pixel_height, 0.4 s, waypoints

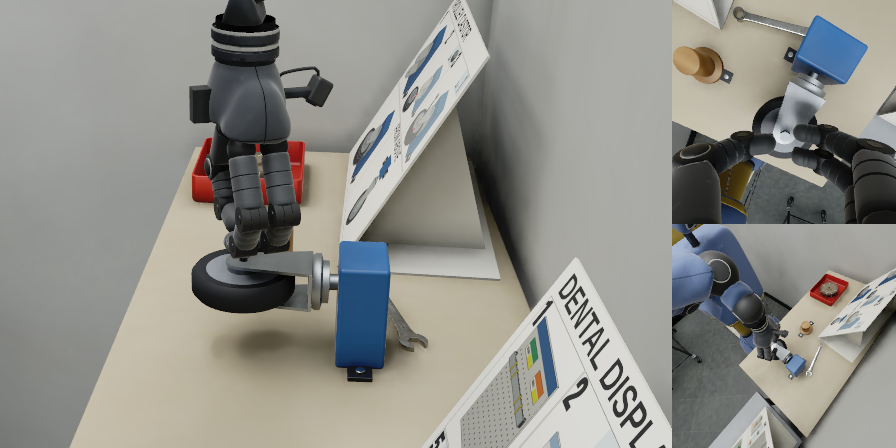R -72 377 842, 0 100 0, 40 1 -92, 18, tips 0 -21 159, 15 20 160, -15 20 160. Base. Camera 494, 2 39 92, 100 -4 0

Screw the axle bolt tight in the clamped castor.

R242254101500503499501t500500500i500501500m500499500 B500500500
